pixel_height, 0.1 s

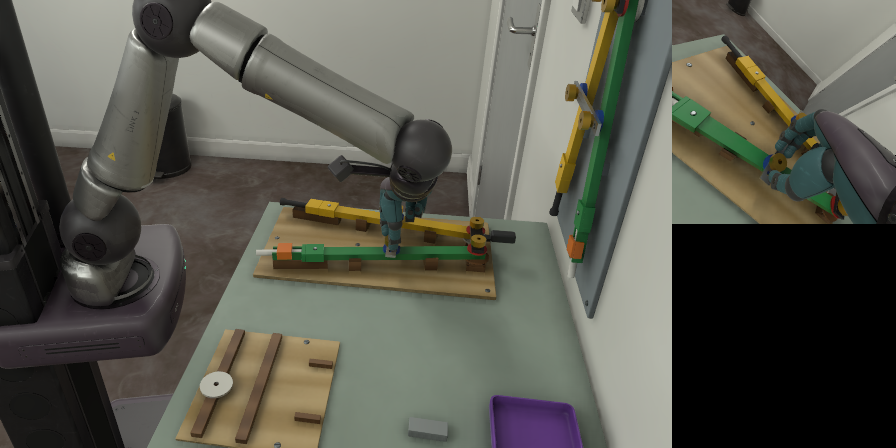R 87 527 777, 0 100 0, -2 0 100, 25, tips 15 28 125, 23 68 125, 6 67 125, -10 40 66, -22 39 60. Base. Camera 593, 0 54 84, 100 1 0

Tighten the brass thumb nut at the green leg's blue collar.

R391237063500500500491t500505500i500496500m500495500r500500500l500500499 B500500500
